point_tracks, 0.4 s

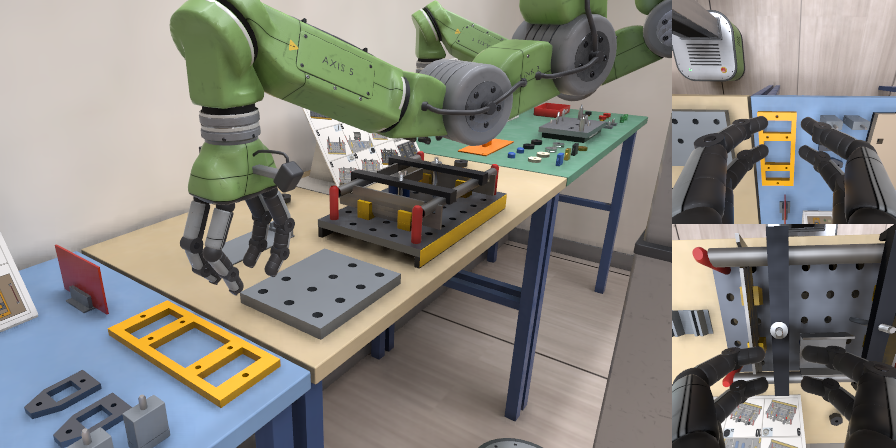R 205 -187 1230, 1 93 38, -63 30 -72, 35, tips 18 -26 131, 18 26 130, -18 25 131, -18 -25 131. L -105 50 607, 1 93 38, -64 30 -71, 36, tips 18 26 146, 18 -26 146, -18 -26 146, -18 26 146. Base. Camera 1322, -1 -93 -38
0: (427.7, 87.3, 1.185)
1: (430.8, 138.7, 1.250)
2: (418.5, 143.3, 1.210)
3: (0.018, -0.026, 0.131)
4: (0.018, 0.026, 0.130)
5: (-0.018, 0.025, 0.131)
6: (-0.018, -0.025, 0.131)
10: (233.0, 164.6, 0.562)
11: (222.5, 276.6, 0.587)
12: (260.2, 258.8, 0.627)
13: (0.018, 0.026, 0.146)
14: (0.018, -0.026, 0.146)
15: (-0.018, -0.026, 0.146)
16: (-0.018, 0.026, 0.146)
base: (0.000, 0.000, 0.000)

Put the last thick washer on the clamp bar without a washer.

0: (427.2, 86.2, 1.185)
1: (430.4, 137.7, 1.250)
2: (418.0, 142.3, 1.210)
10: (233.2, 164.4, 0.561)
11: (222.6, 276.5, 0.587)
12: (260.5, 258.7, 0.627)
13: (0.018, 0.025, 0.146)
15: (-0.018, -0.025, 0.146)
16: (-0.018, 0.025, 0.146)
